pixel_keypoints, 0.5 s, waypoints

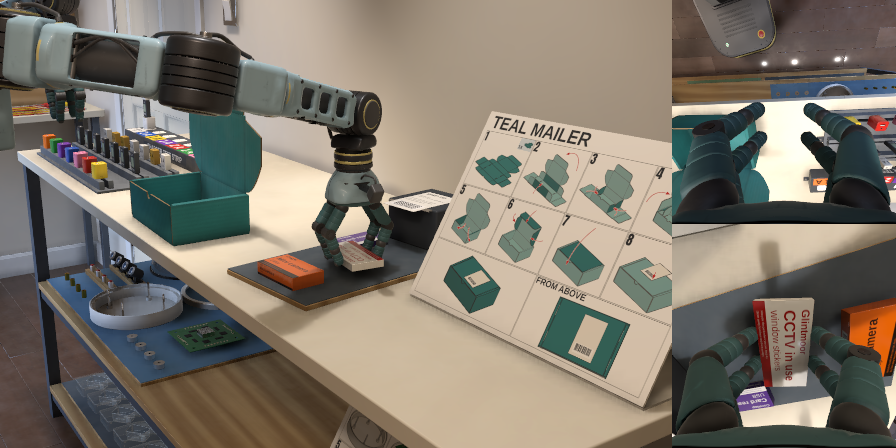R 28 43 1338, 1 96 28, -91 12 -39, 50, tips 18 -33 131, 19 33 131, -19 34 131, -19 -32 131. L -534 -220 1670, 0 96 28, -49 -24 84, 39, tips 18 28 131, 19 -28 131, -19 -27 131, -19 28 131. Base. Camera 1275, -1 -96 -28

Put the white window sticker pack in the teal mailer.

R479359513496466510464471515t500509498i500484497m500485497r500515497 L226242500229330498235336501t500500500i500500500m500500500r500500500 B500500500
